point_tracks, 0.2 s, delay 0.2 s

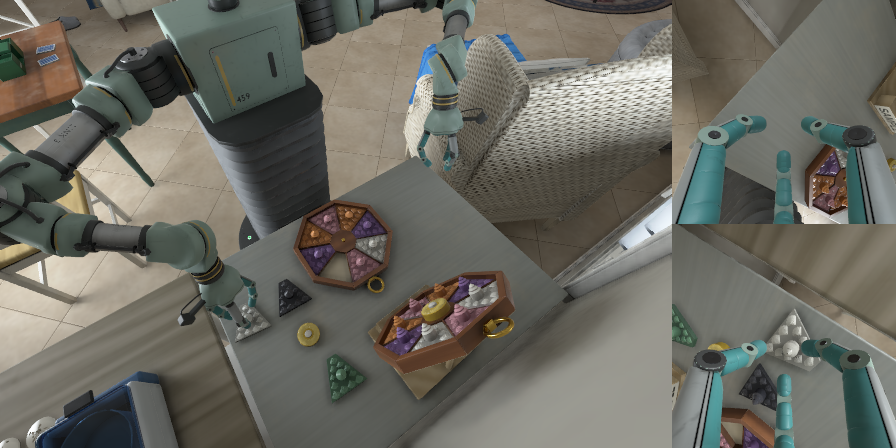R -220 209 702, 22 73 65, -49 -49 72, 46, tips 0 -31 147, 27 15 146, -27 16 147. L 292 -174 832, 15 79 60, 28 55 -79, 46, tips 0 31 146, 27 -16 147, -27 -16 147. Base. Camera 763, -3 -52 -85
0: (217.1, 281.3, 0.624)
1: (245.0, 322.6, 0.678)
2: (237.6, 302.7, 0.726)
3: (0.000, -0.031, 0.147)
4: (0.027, 0.015, 0.146)
5: (-0.027, 0.016, 0.147)
10: (442.9, 117.4, 0.760)
11: (446.8, 165.2, 0.806)
12: (433.5, 156.0, 0.858)
13: (0.000, 0.031, 0.146)
14: (0.027, -0.016, 0.147)
15: (-0.027, -0.016, 0.147)
base: (0.000, 0.000, 0.000)

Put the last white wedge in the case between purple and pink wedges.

0: (221.4, 284.9, 0.646)
1: (247.5, 322.7, 0.704)
2: (241.4, 306.9, 0.743)
3: (0.000, -0.023, 0.147)
4: (0.022, 0.013, 0.146)
5: (-0.021, 0.012, 0.147)
10: (442.8, 117.3, 0.760)
11: (446.7, 165.1, 0.806)
12: (433.4, 155.9, 0.858)
14: (0.026, -0.016, 0.147)
